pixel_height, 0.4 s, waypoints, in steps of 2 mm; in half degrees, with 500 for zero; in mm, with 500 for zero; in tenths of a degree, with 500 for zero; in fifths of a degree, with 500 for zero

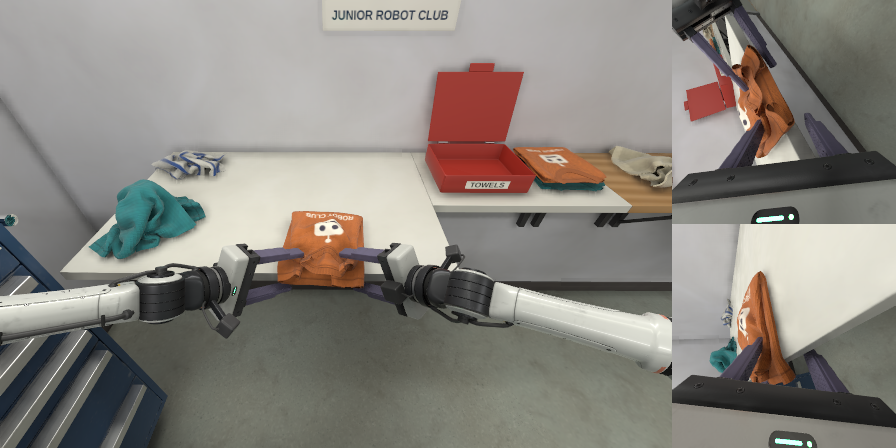R 38 485 419, -61 50 61, 36 87 -35, 75. L -99 483 417, 61 50 62, -35 87 -35, 75. Base. Head 0 40. Camera 1249, 0 64 76, 100 0 0

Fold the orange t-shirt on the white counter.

R355271382500500500499 L287270384500500500499 B500500500 E500500
